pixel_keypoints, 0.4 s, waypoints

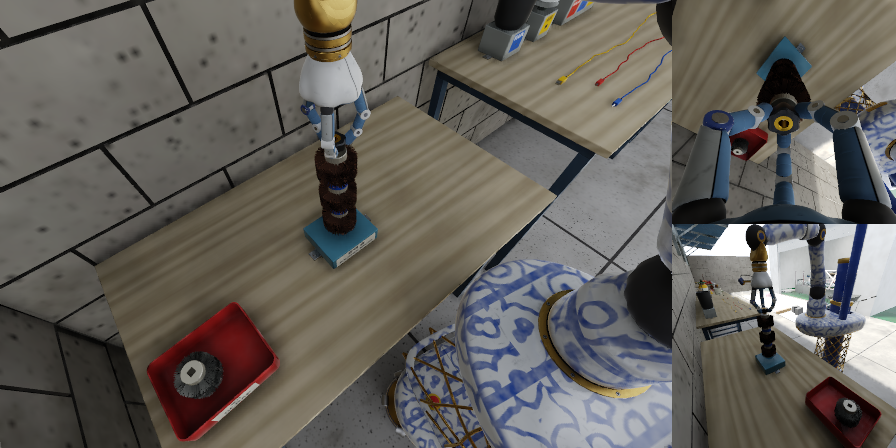R -2 -140 520, 5 56 83, 78 50 -38, 29, tips 0 -23 146, 20 11 146, -19 11 146. Base. Camera 669, -5 -55 -83

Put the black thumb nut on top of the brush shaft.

R493273502486366503510385499t500497500i503501500m498502500 B500500500
